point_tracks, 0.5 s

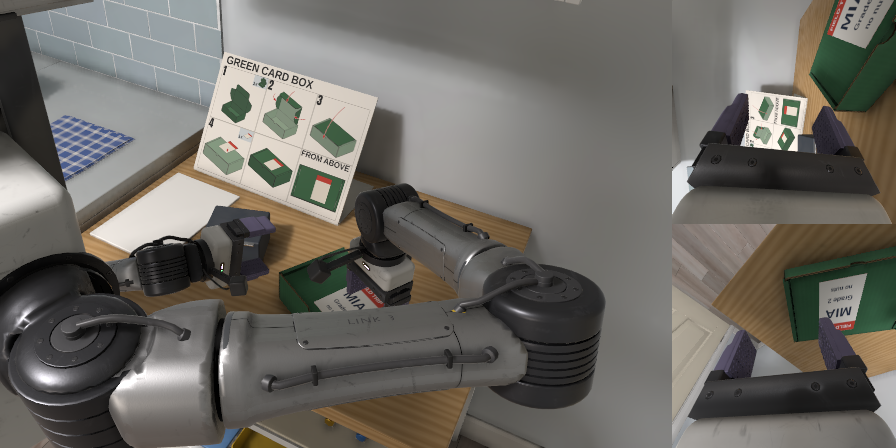R 60 120 913, -7 78 62, -56 -54 63, 78. L -129 39 1013, 81 -18 56, -18 82 54, 80. Base. Camera 838, 7 -79 -62
0: (382.8, 241.4, 0.839)
1: (393.4, 320.8, 0.882)
2: (355.4, 281.2, 0.944)
10: (194.7, 260.9, 0.946)
11: (257.1, 268.1, 1.040)
12: (263.7, 222.0, 0.986)
base: (0.000, 0.000, 0.000)

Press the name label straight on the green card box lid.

0: (396.2, 243.2, 0.813)
1: (406.7, 325.5, 0.855)
2: (366.2, 284.0, 0.918)
10: (194.5, 261.0, 0.946)
11: (256.9, 268.1, 1.040)
12: (263.5, 221.9, 0.986)
